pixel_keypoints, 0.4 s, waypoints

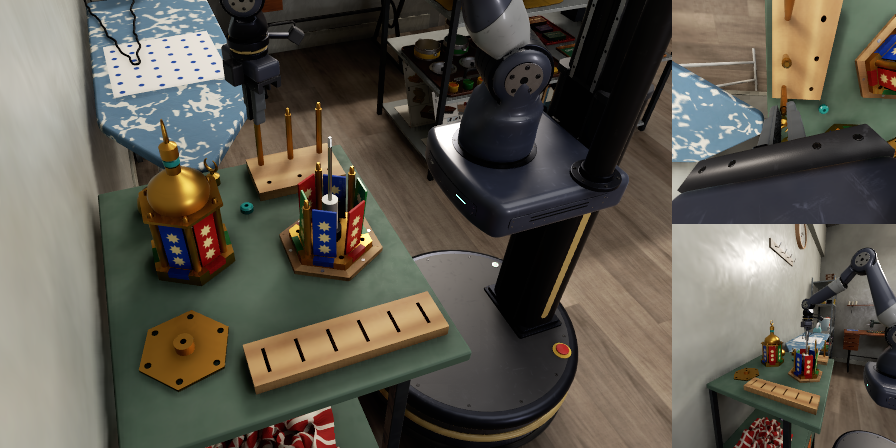R -146 -199 1017, -1 73 68, 64 53 -56, 11. Base. Camera 683, 0 -73 -68

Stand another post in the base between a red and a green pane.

R413239497416330494422336500 B500500500
